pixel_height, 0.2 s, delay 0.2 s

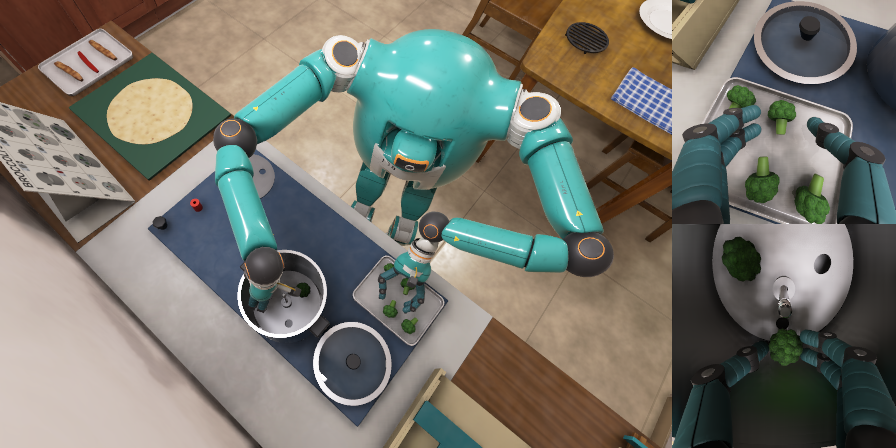R -139 908 209, -13 99 3, -29 -1 -96, 34, tips 0 -26 145, 12 25 146, -12 26 146. L 196 955 198, -28 77 -57, -91 -3 41, 51, tips 0 35 146, 12 -33 147, -12 -34 147. Base. Camera 1028, 4 92 40, 100 -4 0

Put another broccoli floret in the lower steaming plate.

R266290093500500500485t500507498i500493498m500494498 L390308050500502500501t500500500i500500500m500500500 B500500500
